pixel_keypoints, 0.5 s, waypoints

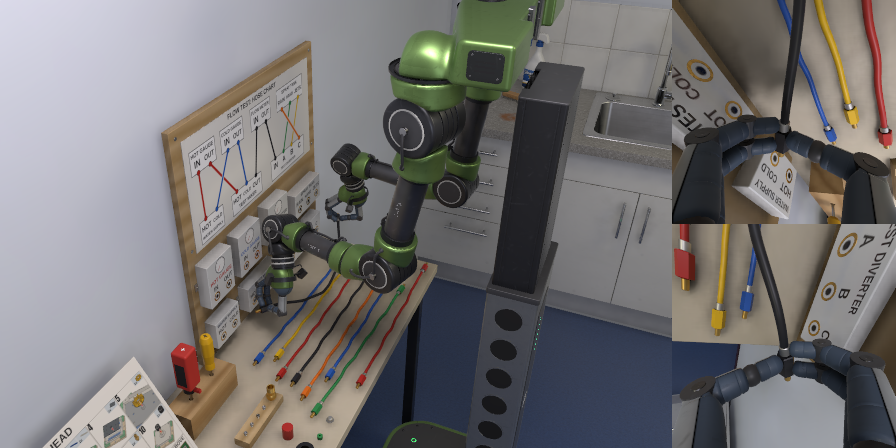R 6 -13 2135, -40 68 62, -91 -35 -21, 7, tips 0 -10 125, 12 13 132, -12 15 132. L -184 227 1803, -35 76 54, 51 64 -57, 7, tips 0 11 126, 12 -12 132, -12 -14 131. Base. Camera 2106, -1 -84 -54

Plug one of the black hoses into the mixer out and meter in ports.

R519448484502493477497490475t500510495i500488492m500486492 L451562520440613522440606521t500490495i500512492m500514493
